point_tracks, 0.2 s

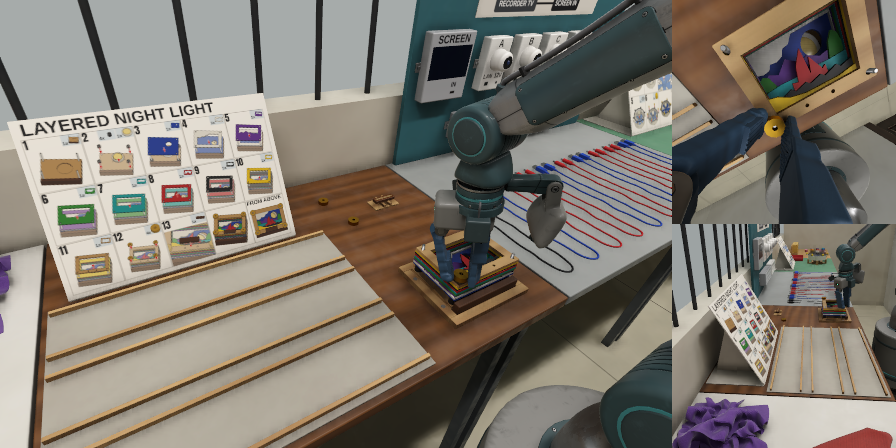R 217 85 615, 9 83 55, 96 7 -27, 22. Base. Camera 503, 5 -81 -59
0: (475.4, 212.8, 0.550)
1: (453.7, 273.2, 0.621)
2: (480.9, 276.1, 0.610)
base: (0.000, 0.000, 0.000)

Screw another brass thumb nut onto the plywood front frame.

0: (475.5, 211.6, 0.553)
1: (460.7, 274.2, 0.618)
2: (472.0, 279.2, 0.605)
